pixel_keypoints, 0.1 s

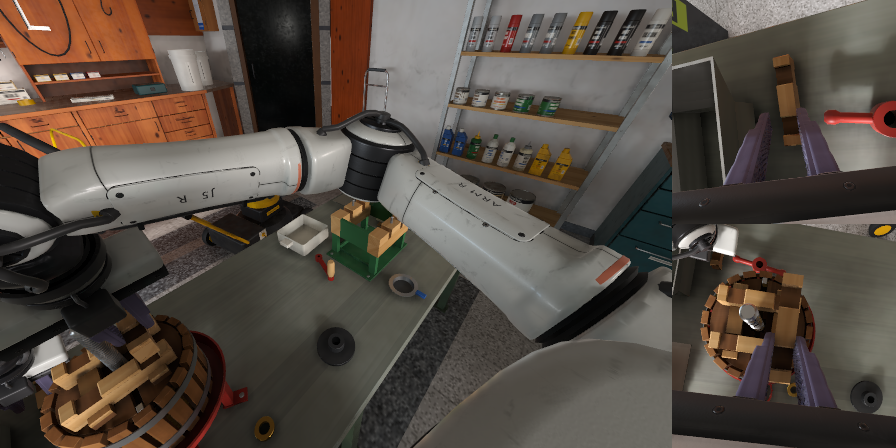R -283 142 344, -28 59 76, 66 -45 60, 23. L -598 343 496, -42 69 59, 63 -25 74, 31. Base. Head -34 37. Camera 648, 0 -80 -60

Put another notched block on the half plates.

R262623547290673555306658514 L180726500
